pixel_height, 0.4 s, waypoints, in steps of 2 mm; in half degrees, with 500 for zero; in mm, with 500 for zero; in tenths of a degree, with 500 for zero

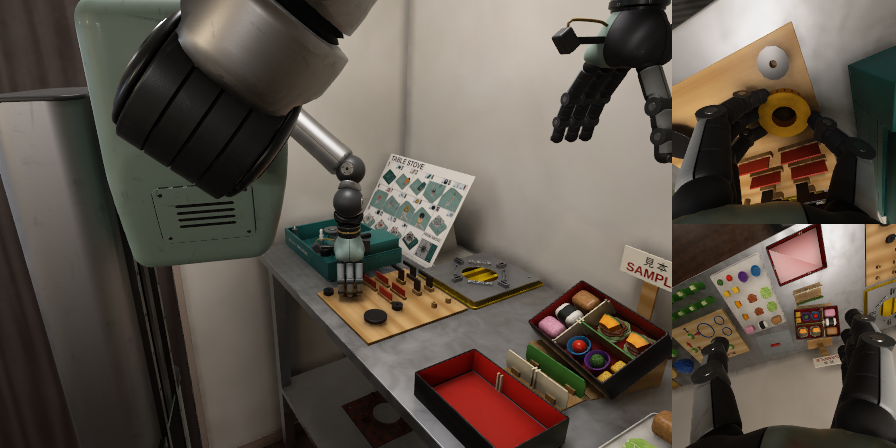R 348 98 558, 0 100 0, -20 0 98, 126, tips 0 -75 145, 23 74 147, 0 74 147, -23 74 147. L 22 556 1036, 0 100 0, 0 0 100, 51, tips 0 35 144, 23 -24 146, 0 -34 146, -23 -25 146. Base. Camera 1432, -1 34 94, 100 3 0

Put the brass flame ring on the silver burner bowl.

L348267463500500500485t500479494i500513497m500512498r500511497 B500500500
